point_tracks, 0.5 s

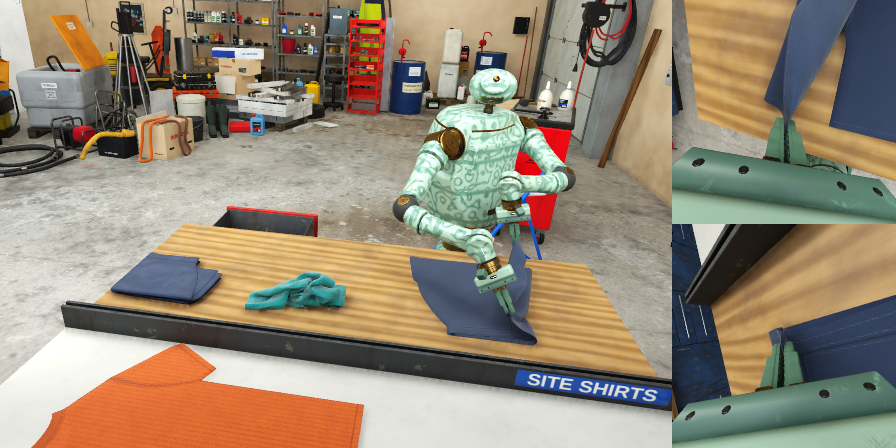R 506 250 1435, 39 91 -9, -85 40 35, 4. L 646 52 1769, 22 92 34, -95 12 29, 3. Base. Camera 1697, 3 -91 -40
0: (490.8, 270.6, 1.446)
1: (512.2, 307.1, 1.431)
2: (504.2, 309.9, 1.439)
10: (511.2, 206.4, 1.728)
11: (511.0, 237.7, 1.772)
12: (517.8, 236.9, 1.765)
base: (0.000, 0.000, 0.000)

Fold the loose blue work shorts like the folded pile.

0: (490.9, 270.5, 1.447)
1: (511.7, 307.2, 1.432)
2: (505.1, 309.6, 1.439)
10: (511.4, 206.4, 1.728)
11: (511.6, 237.5, 1.772)
12: (517.5, 236.9, 1.766)
base: (-0.053, -0.052, -0.002)
